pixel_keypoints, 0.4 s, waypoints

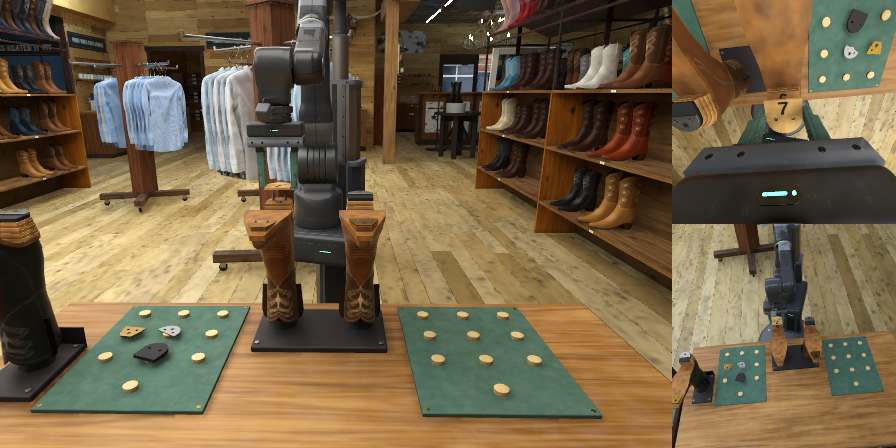R -119 -88 928, 1 96 28, -100 0 3, 52. Base. Camera 1209, -1 -96 -28

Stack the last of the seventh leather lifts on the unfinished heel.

R439351500456439501427440501 B500500500
